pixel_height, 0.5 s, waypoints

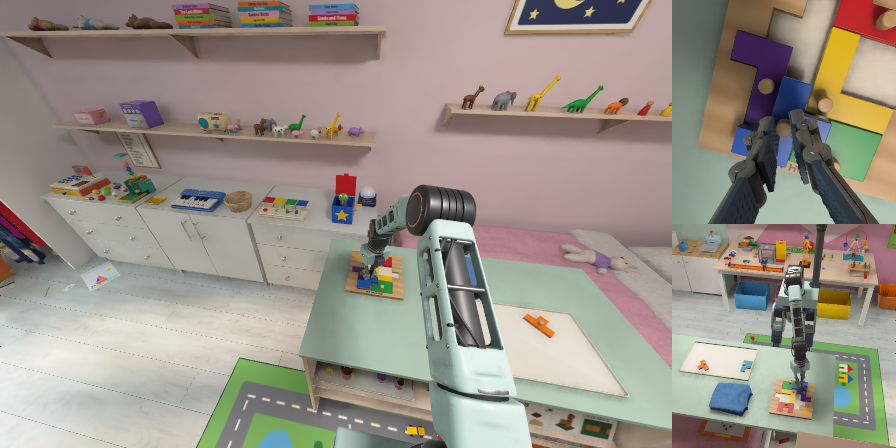R 137 746 619, -5 99 13, 93 0 37, 14. Base. Camera 811, 0 61 79, 100 0 0

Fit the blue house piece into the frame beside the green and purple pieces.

R368274062500500500497 B500499500
